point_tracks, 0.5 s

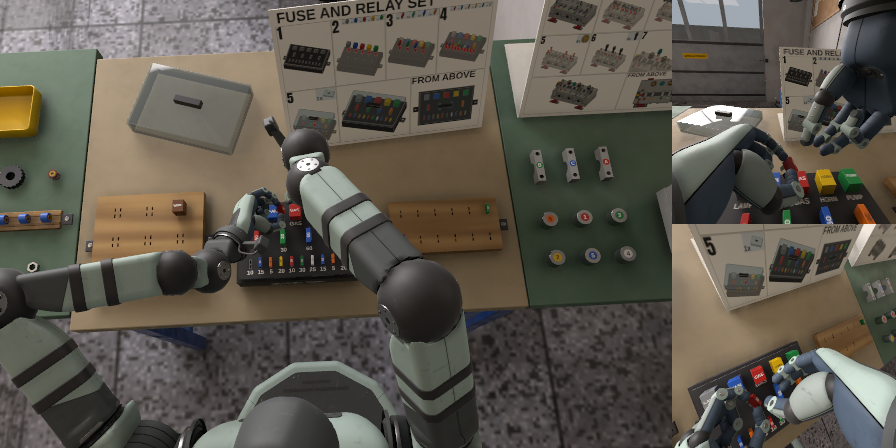R -70 -45 946, -54 44 71, 76 -11 64, 16, tips 12 25 104, 20 53 105, 5 53 105, -9 34 56. L -101 -27 977, 72 -5 69, 34 89 -29, 8, tips 14 -24 91, 15 -51 92, 5 -38 53, -8 -36 47. Base. Camera 1897, -1 -31 -95
0: (331.9, 162.6, 0.860)
1: (287.6, 198.4, 0.934)
2: (303.6, 196.9, 0.957)
3: (0.012, 0.025, 0.104)
4: (0.020, 0.053, 0.105)
5: (0.005, 0.053, 0.105)
6: (-0.009, 0.034, 0.056)
10: (224.3, 211.0, 0.894)
11: (282.8, 215.1, 0.973)
12: (278.2, 201.9, 0.981)
13: (0.014, -0.024, 0.091)
14: (0.015, -0.051, 0.092)
15: (0.005, -0.038, 0.053)
16: (-0.008, -0.036, 0.047)
base: (0.000, 0.000, 0.000)

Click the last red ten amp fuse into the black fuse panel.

0: (326.8, 163.3, 0.861)
1: (282.7, 198.9, 0.935)
2: (299.0, 197.4, 0.958)
10: (224.5, 211.1, 0.894)
11: (282.4, 213.3, 0.974)
12: (279.0, 203.8, 0.980)
13: (0.014, -0.029, 0.089)
14: (0.016, -0.045, 0.089)
